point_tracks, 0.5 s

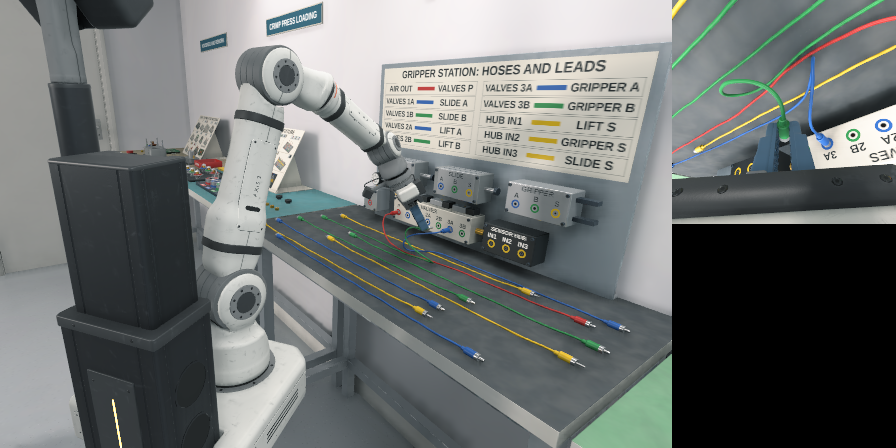R 226 1 1068, 48 83 28, -5 -29 96, 11. Base. Camera 408, 2 -95 -30
0: (401.1, 183.9, 1.034)
1: (422.8, 225.0, 1.053)
2: (419.8, 221.6, 1.083)
base: (0.000, 0.000, 0.000)

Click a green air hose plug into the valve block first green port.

0: (386.7, 176.5, 1.101)
1: (404.9, 212.5, 1.146)
2: (400.9, 210.8, 1.164)
